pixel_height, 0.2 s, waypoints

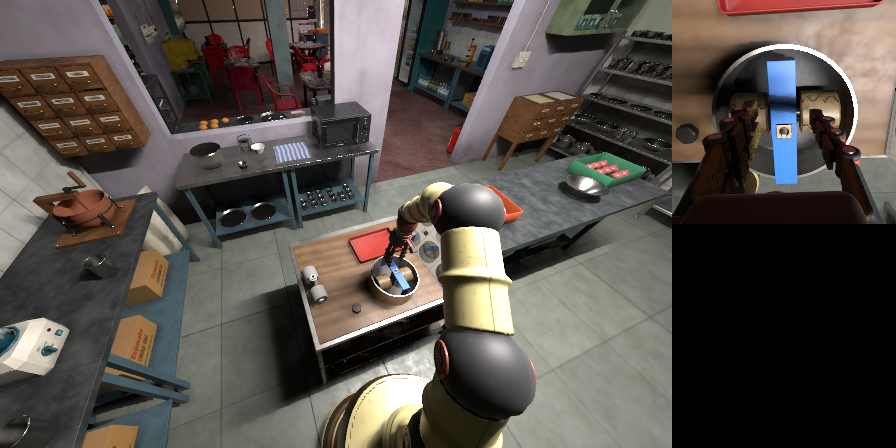R 263 834 579, -1 100 -1, 94 1 34, 56. Base. Camera 1026, 0 72 69, 100 0 0

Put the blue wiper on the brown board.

R394258189501500500500 B500500500
